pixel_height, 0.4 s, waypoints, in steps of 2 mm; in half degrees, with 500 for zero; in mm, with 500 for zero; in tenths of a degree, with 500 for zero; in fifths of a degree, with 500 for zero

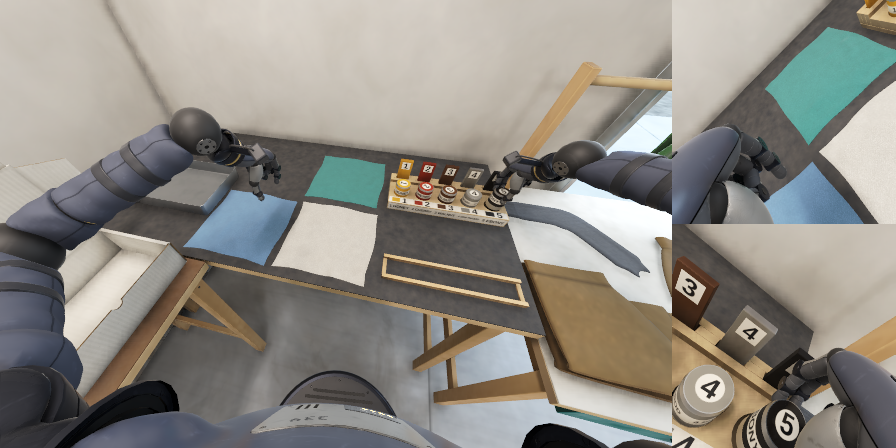R 488 447 493, 2 100 4, 22 -4 97, 39, tips 14 19 124, 24 72 125, 6 74 125, -10 43 56, -22 42 51. L -171 378 440, 0 100 0, -40 0 -92, 34, tips 15 -13 125, 15 -81 125, 6 -44 74, -10 -40 66, -22 -39 59. Base. Head 5 50. Camera 1391, 0 77 64, 100 0 0

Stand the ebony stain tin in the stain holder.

R500194470500500500485t501520496i499491498m500490498r500500500l500500500 L268186507500500500501t500500500i500500500m500500500r500500500l500500500 B500500500 E501500
